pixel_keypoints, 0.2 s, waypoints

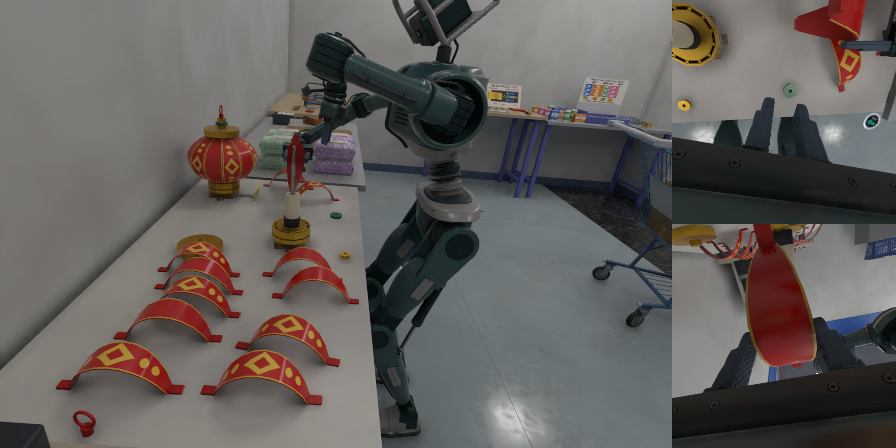R -140 -227 1385, 0 45 -89, 99 10 6, 61. L -31 -265 1232, -20 82 54, 24 -50 83, 22. Base. Camera 1319, 8 -91 -41

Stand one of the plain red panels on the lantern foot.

R462388502450400501470402499 L488305510483360509479365509 B500500500
